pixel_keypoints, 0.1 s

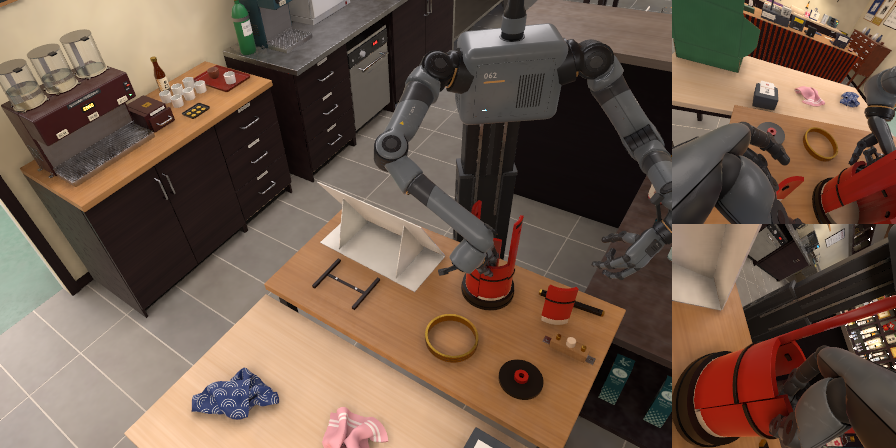R 454 135 1530, 56 63 55, 18 -73 66, 4, tips 17 35 123, 24 56 124, 6 55 125, -14 43 57. L 710 77 1371, -51 11 86, 43 -83 35, 39, tips 17 -6 124, 27 -87 125, 6 -36 100, -16 -88 121. Base. Camera 1361, -12 -72 -68

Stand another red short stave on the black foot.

R635531501651570503651564500t504531486i499485494m500482490r500500500 L810537500t500501500i500500500m500500500 B500500500
